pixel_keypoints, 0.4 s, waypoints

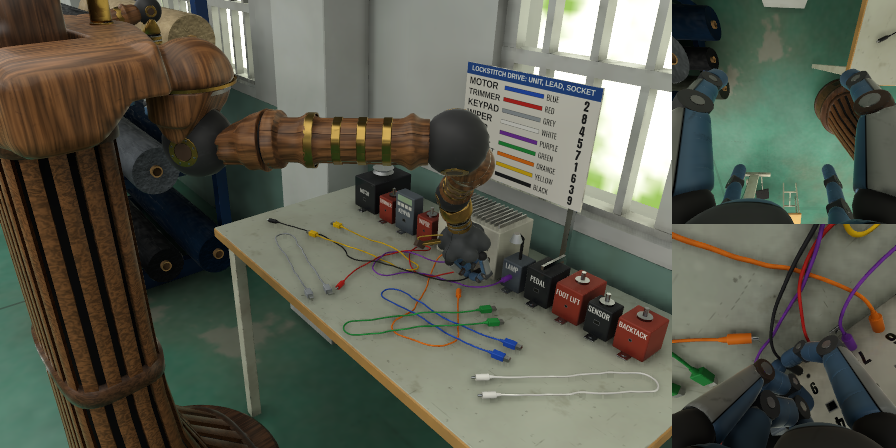R 357 139 1510, 29 74 61, 74 -58 35, 0, tips 0 33 125, 9 -1 163, 0 -29 68, -9 -1 163. L -573 -405 1880, 2 89 45, 99 4 -13, 195, tips 0 110 179, 110 0 179, 0 -110 179, -110 0 179. Base. Camera 1640, -2 -89 -45

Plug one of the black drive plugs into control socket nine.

R629527503632578503637571503t500502497i487500490m501510479r513500489 L321261500
